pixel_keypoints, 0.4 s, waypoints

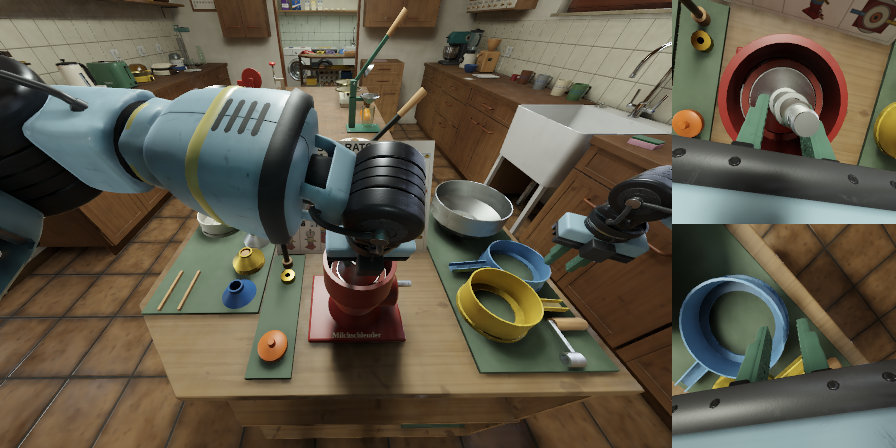R 502 85 500, 10 63 77, 86 33 -38, 28. L 42 62 391, -1 42 91, 100 0 1, 32. Base. Head 0 42. Camera 1288, 0 -74 -67

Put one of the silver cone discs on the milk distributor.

R766506501 L533512506542553504504553503
